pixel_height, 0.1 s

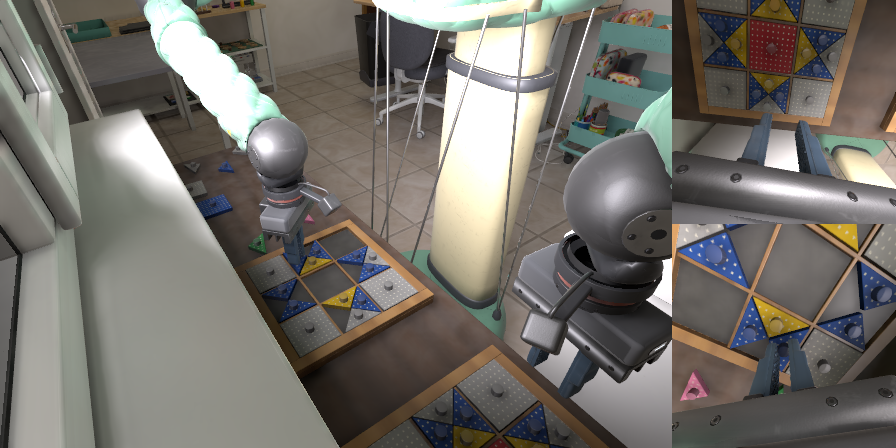R -103 464 529, 0 100 0, -30 0 -95, 12. L 197 371 227, 0 100 0, -43 -1 91, 28. Base. Camera 502, -4 60 80, 100 7 0

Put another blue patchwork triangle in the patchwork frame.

R295254035500500500488 L554368131 B500500500
